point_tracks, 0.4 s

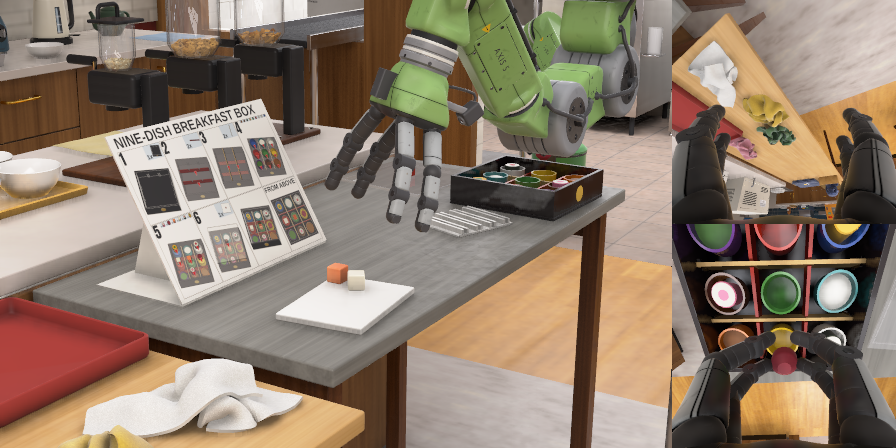R 450 -167 2470, 1 96 27, -81 -16 57, 15, tips 18 -16 145, 18 15 144, -18 22 146, -18 -22 146. L 44 -28 1223, -34 94 11, 43 25 -87, 126, tips 18 74 147, 18 -74 147, -18 -74 147, -18 74 147. Base. Camera 642, 0 -96 -28
0: (541.6, 93.4, 2.438)
1: (546.5, 148.4, 2.460)
2: (532.0, 146.5, 2.480)
3: (0.018, -0.016, 0.145)
4: (0.018, 0.015, 0.144)
5: (-0.018, 0.022, 0.146)
6: (-0.018, -0.022, 0.146)
10: (413.5, 93.3, 1.210)
11: (408.3, 214.1, 1.160)
12: (346.2, 182.6, 1.286)
13: (0.018, 0.074, 0.147)
14: (0.018, -0.074, 0.147)
15: (-0.018, -0.074, 0.147)
16: (-0.018, 0.074, 0.147)
base: (0.000, 0.000, 0.000)

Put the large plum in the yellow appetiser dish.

0: (541.5, 96.3, 2.439)
1: (546.5, 151.1, 2.462)
2: (531.8, 149.2, 2.482)
5: (-0.018, 0.014, 0.144)
6: (-0.018, -0.014, 0.144)
10: (412.7, 94.0, 1.209)
11: (407.7, 214.9, 1.159)
12: (345.5, 183.3, 1.286)
